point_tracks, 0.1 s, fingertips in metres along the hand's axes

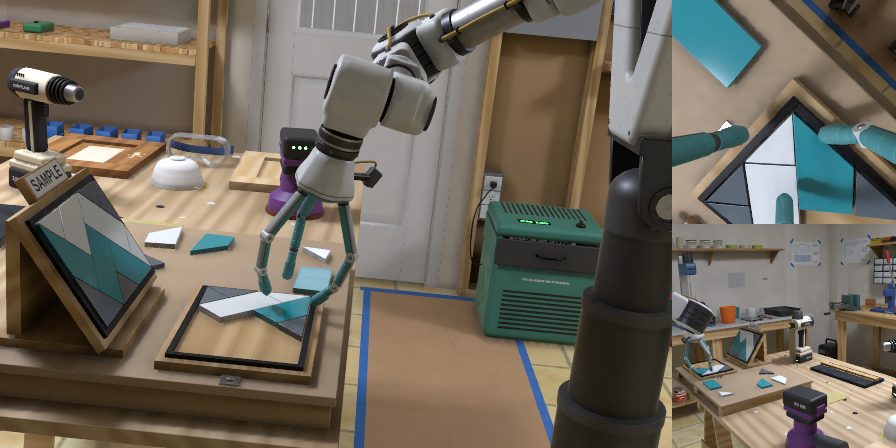R -63 85 1297, -31 89 34, 13 39 -91, 67, tips 0 -40 199, 34 20 200, -34 20 200. Base. Camera 534, 9 -96 -28
0: (315.7, 207.3, 1.256)
1: (287.1, 270.7, 1.336)
2: (292.5, 299.0, 1.257)
3 thumb: (0.000, -0.040, 0.199)
4 index: (0.034, 0.020, 0.200)
5 middle: (-0.034, 0.020, 0.200)
base: (0.000, 0.000, 0.000)

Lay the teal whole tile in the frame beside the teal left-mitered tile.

0: (316.1, 204.9, 1.255)
1: (287.5, 268.4, 1.336)
2: (293.0, 296.8, 1.256)
3 thumb: (0.000, -0.041, 0.199)
4 index: (0.035, 0.020, 0.200)
5 middle: (-0.035, 0.021, 0.200)
